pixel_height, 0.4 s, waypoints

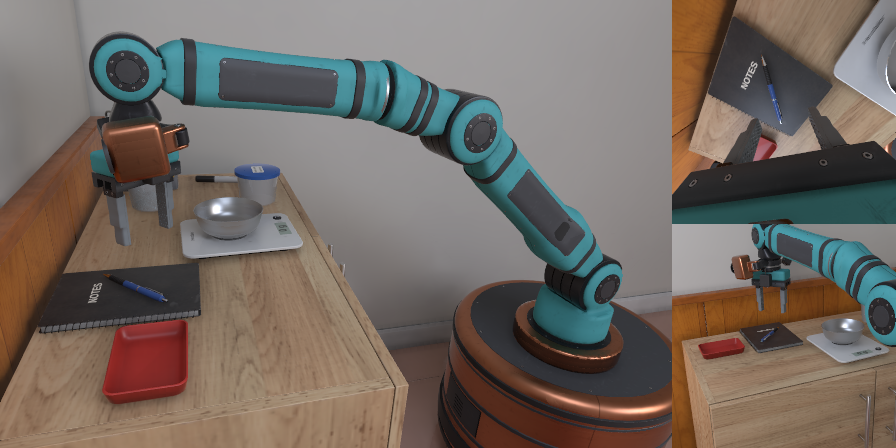R -264 289 633, 0 100 0, 49 0 87, 66. Camera 403, 2 39 92, 100 -5 0

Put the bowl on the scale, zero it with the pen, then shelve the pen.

R154211137500500500500
